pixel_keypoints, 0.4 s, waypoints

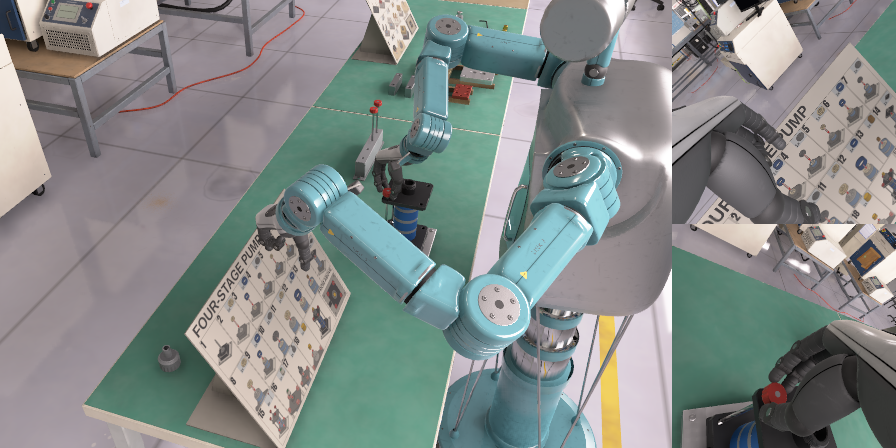R 120 -78 1385, -1 79 62, -51 -53 68, 22, tips 15 28 125, 24 66 126, 6 66 125. L -85 51 1031, 8 71 70, 79 38 -48, 44, tips 15 -6 124, 15 -87 125, 6 -44 74. Base. Camera 1783, 0 -79 -62

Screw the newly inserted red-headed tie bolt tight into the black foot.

R554376498562445507540443489t500496500i500505500m500504500 L439466501463553502437532499t500500500i500500500m500500500 B500500500
